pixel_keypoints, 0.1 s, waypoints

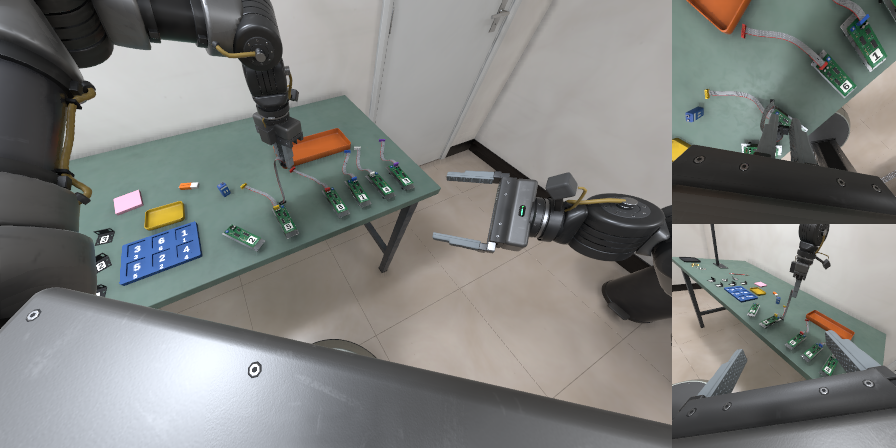R 208 -33 420, -85 -18 50, 29 -95 14, 110. L -135 -171 602, 1 57 82, 81 47 -34, 17. Camera 575, 0 -57 -82

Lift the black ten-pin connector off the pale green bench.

R690488500 L434309429450384446442381432
